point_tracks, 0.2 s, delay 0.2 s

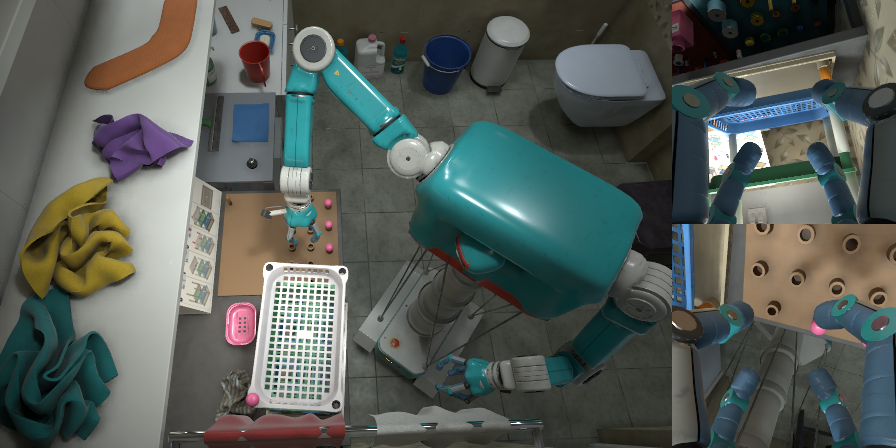R -91 26 1195, 1 61 79, 56 -66 50, 54, tips 0 -34 123, 33 0 123, 0 34 123, -33 0 123. L 270 381 1058, -66 31 69, 39 92 -4, 50, tips 0 32 123, 32 0 123, 0 -32 123, -32 0 123. Base. Camera 1316, 1 -42 -91
0: (298.5, 204.4, 1.100)
1: (293.9, 241.4, 1.176)
2: (309.8, 223.3, 1.213)
3: (0.000, -0.034, 0.123)
4: (0.033, 0.000, 0.123)
5: (0.000, 0.034, 0.123)
6: (-0.033, 0.000, 0.123)
10: (489.6, 375.4, 0.976)
11: (451.1, 392.0, 1.057)
12: (439.7, 365.2, 1.060)
13: (0.000, 0.032, 0.123)
14: (0.032, 0.000, 0.123)
15: (0.000, -0.032, 0.123)
16: (-0.032, 0.000, 0.123)
base: (0.000, 0.000, 0.000)

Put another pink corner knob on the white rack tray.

0: (314.9, 213.8, 1.189)
1: (310.0, 247.6, 1.266)
2: (324.0, 230.3, 1.303)
3: (0.000, -0.033, 0.123)
5: (0.000, 0.033, 0.123)
6: (-0.034, 0.000, 0.123)
10: (489.6, 375.2, 0.976)
11: (451.1, 392.0, 1.057)
12: (439.7, 365.1, 1.060)
